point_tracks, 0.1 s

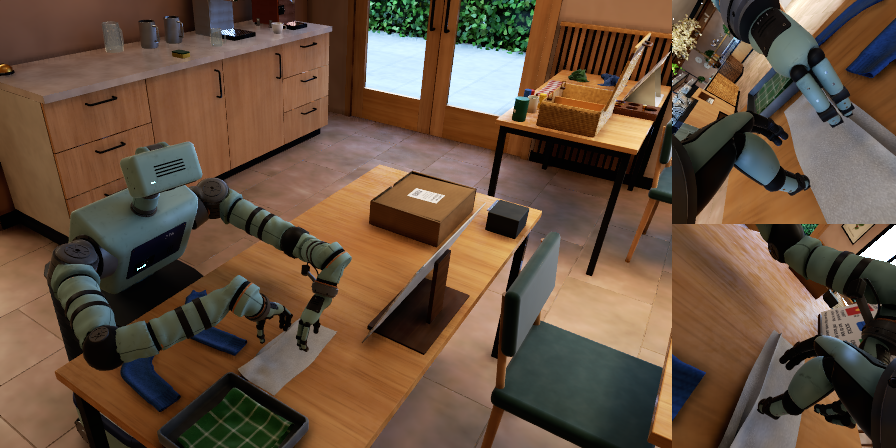R -157 270 1342, -1 86 51, 68 -37 64, 54, tips 13 6 104, 18 73 105, 4 72 105. L -65 281 1329, -3 87 49, 43 -43 80, 55, tips 12 -6 104, 18 -73 105, 4 -73 105. Base. Camera 968, 2 -87 -50
0: (269.5, 292.9, 1.282)
1: (260.6, 338.8, 1.319)
2: (283.0, 324.0, 1.366)
3: (0.013, 0.006, 0.104)
4: (0.018, 0.073, 0.105)
5: (0.004, 0.072, 0.105)
10: (308.9, 297.8, 1.270)
11: (315.4, 328.0, 1.359)
12: (301.3, 346.2, 1.299)
13: (0.012, -0.006, 0.104)
14: (0.018, -0.073, 0.105)
15: (0.004, -0.073, 0.105)
base: (0.000, 0.000, 0.000)

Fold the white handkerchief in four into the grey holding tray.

0: (273.7, 292.1, 1.289)
1: (265.6, 338.4, 1.324)
2: (285.8, 322.4, 1.376)
5: (0.004, 0.073, 0.105)
10: (306.3, 301.6, 1.262)
11: (314.5, 331.9, 1.350)
12: (297.6, 349.7, 1.293)
13: (0.012, -0.005, 0.104)
